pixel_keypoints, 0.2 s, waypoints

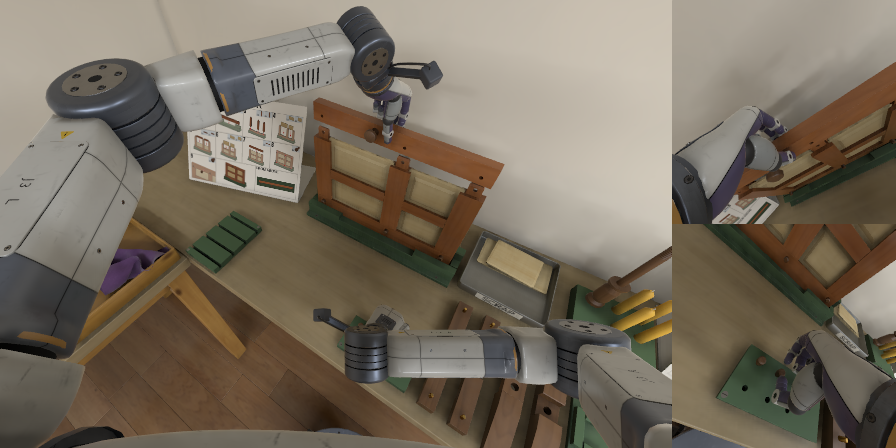R 93 255 658, 0 65 76, 56 -63 54, 11, tips 17 29 106, 18 66 108, 6 43 74, -10 40 66, -22 39 60. L 116 -191 606, 3 64 77, -57 64 -51, 18, tips 16 -35 126, 22 -68 128, 3 -68 129, -10 -40 66, -22 -39 59. Base. Head 4 50. Camera 696, 0 -64 -77

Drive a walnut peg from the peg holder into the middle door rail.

R546634507535673507541656507t500500500i500500500m500500500r500500500l501500500 L559285512550374518555366505t500474491i499512497m501513496r500500499l501501500 B500500500
